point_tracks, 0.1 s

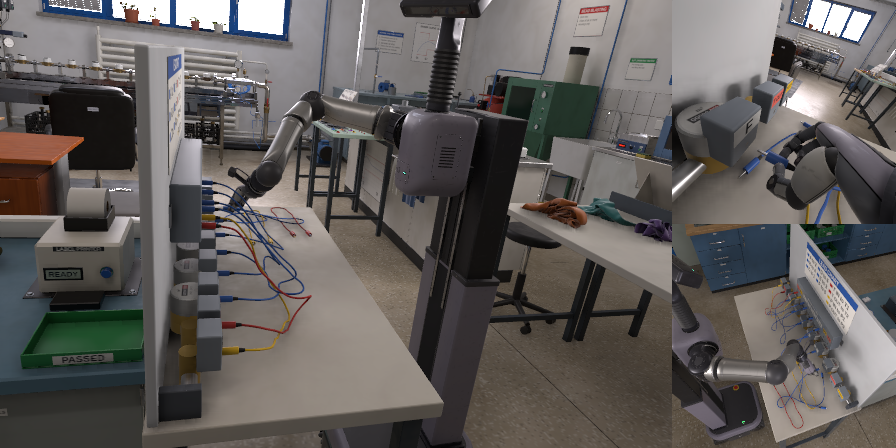R -317 -39 1376, -61 78 16, -20 -34 92, 2, tips 14 28 90, 16 47 91, 6 37 53, -9 36 47. Base. Camera 1352, 10 -94 -32
0: (251.0, 177.4, 1.357)
1: (227.4, 210.9, 1.366)
2: (227.5, 208.6, 1.386)
3: (0.014, 0.028, 0.090)
4: (0.016, 0.047, 0.091)
5: (0.006, 0.037, 0.053)
6: (-0.009, 0.036, 0.047)
base: (0.000, 0.000, 0.000)

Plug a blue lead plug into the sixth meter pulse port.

0: (248.5, 176.9, 1.355)
1: (224.9, 210.3, 1.365)
2: (225.0, 208.2, 1.383)
3: (0.017, 0.043, 0.081)
4: (0.019, 0.033, 0.082)
6: (-0.009, 0.035, 0.048)
